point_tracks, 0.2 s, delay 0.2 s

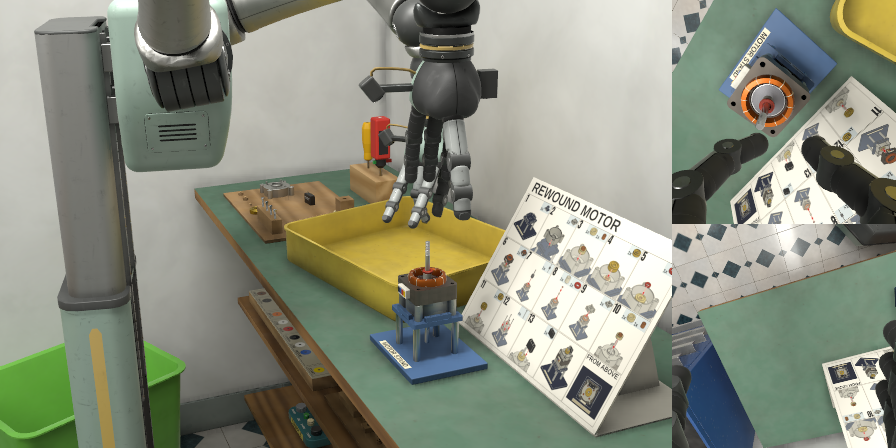R 125 -44 1040, 2 95 32, -14 -32 94, 126, tips 0 -75 145, 23 74 147, 0 74 147, -23 74 147. L 158 -23 1505, 1 96 29, 57 -25 78, 22, tips 0 22 145, 23 -102 130, 0 -19 147, -23 -99 133. Base. Camera 1528, -3 -95 -32
0: (445.1, 81.0, 1.001)
1: (461.0, 203.8, 0.972)
2: (428.4, 168.3, 1.109)
3: (0.000, -0.075, 0.145)
4: (0.023, 0.074, 0.147)
5: (0.000, 0.074, 0.147)
6: (-0.023, 0.074, 0.147)
10: (431.6, 138.4, 1.470)
11: (436.3, 206.3, 1.522)
12: (423.8, 212.2, 1.489)
13: (0.000, 0.022, 0.145)
14: (0.023, -0.102, 0.130)
15: (0.000, -0.019, 0.147)
16: (-0.023, -0.099, 0.133)
base: (0.000, 0.000, 0.000)

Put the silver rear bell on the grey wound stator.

0: (445.1, 81.4, 1.000)
1: (461.0, 204.3, 0.971)
2: (428.4, 168.6, 1.108)
10: (431.7, 138.4, 1.470)
11: (443.1, 203.0, 1.540)
12: (416.6, 215.7, 1.470)
13: (0.000, 0.051, 0.150)
14: (0.023, -0.086, 0.141)
15: (0.000, -0.052, 0.151)
16: (-0.023, -0.085, 0.141)
base: (0.000, 0.000, -0.001)
